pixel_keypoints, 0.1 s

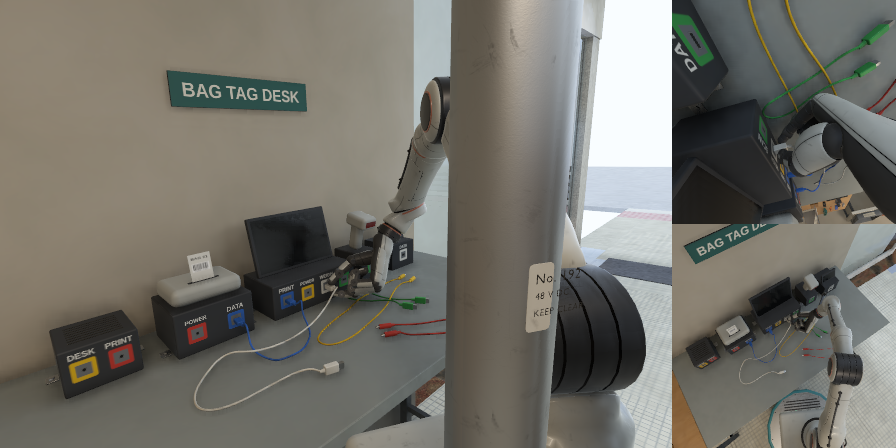R -5 165 1001, -94 33 11, 32 94 -13, 0, tips 14 59 173, 24 89 179, 9 64 89, -14 62 79, -31 60 72. Base. Camera 1268, -5 -98 -20

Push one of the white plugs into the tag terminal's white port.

R541567497499580497502596496t501493501i499505500m500499503r500499502l500499502 B500500500
